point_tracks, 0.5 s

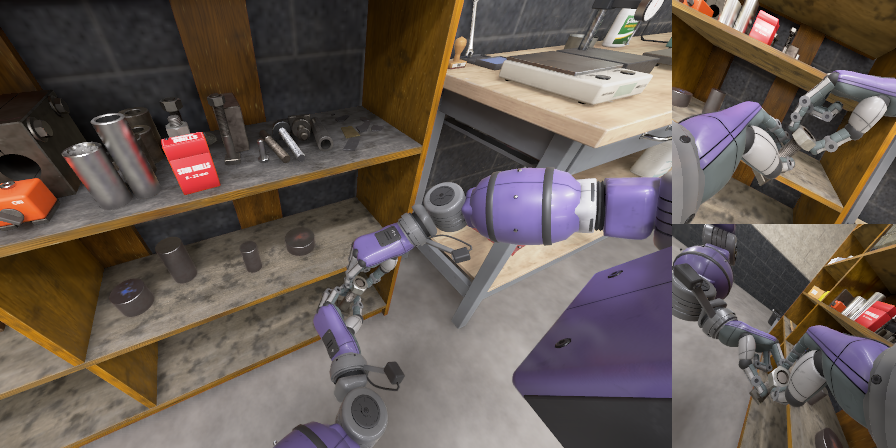R 45 118 549, -33 73 60, -90 -5 -44, 17, tips 15 23 124, 15 66 125, 7 45 63, -10 43 56. L 31 151 576, 37 -34 86, 81 58 -12, 12, tips 15 -33 124, 23 -59 125, 6 -60 125, -10 -43 56. Head -36 42. Camera 1083, 0 -74 -67
0: (383.7, 240.4, 0.477)
1: (365.2, 281.4, 0.557)
2: (349.2, 282.2, 0.541)
3: (0.015, 0.023, 0.124)
4: (0.015, 0.066, 0.125)
5: (0.007, 0.045, 0.063)
6: (-0.010, 0.043, 0.056)
10: (326.9, 333.9, 0.472)
11: (355.8, 299.3, 0.574)
12: (343.5, 290.1, 0.578)
13: (0.015, -0.033, 0.124)
14: (0.023, -0.059, 0.125)
15: (0.006, -0.060, 0.125)
16: (-0.010, -0.043, 0.056)
head: (-0.632, 0.735)

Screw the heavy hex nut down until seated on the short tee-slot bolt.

0: (384.8, 240.9, 0.478)
1: (363.4, 284.2, 0.550)
2: (353.2, 279.9, 0.549)
3: (0.016, 0.035, 0.122)
4: (0.017, 0.054, 0.122)
6: (-0.010, 0.042, 0.056)
10: (326.8, 333.9, 0.471)
11: (353.4, 297.6, 0.574)
12: (345.7, 291.8, 0.576)
13: (0.019, -0.057, 0.114)
14: (0.022, -0.049, 0.121)
15: (0.005, -0.049, 0.120)
